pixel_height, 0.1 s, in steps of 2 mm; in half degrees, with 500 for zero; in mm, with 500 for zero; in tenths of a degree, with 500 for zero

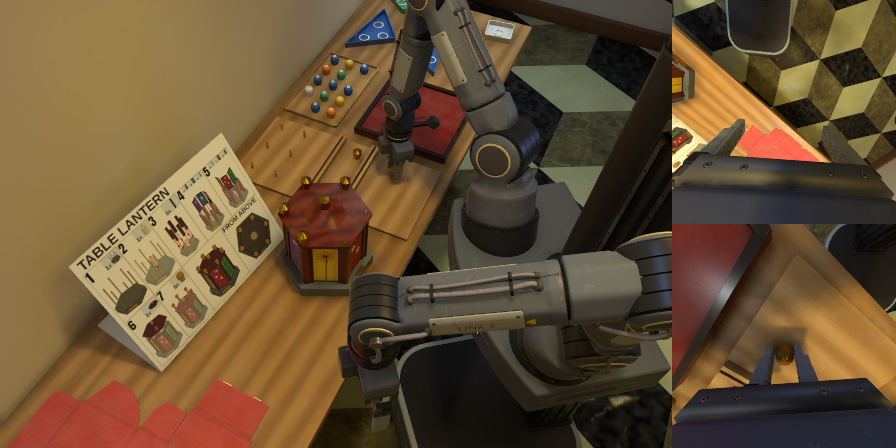R 150 1156 1079, 0 100 0, 28 0 -96, 29. L 49 864 369, 0 100 0, 20 0 -98, 110. Base. Camera 1987, 0 79 61, 100 0 0

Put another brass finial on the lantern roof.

R394168416500500500471 L369385562500500500500 B500500500
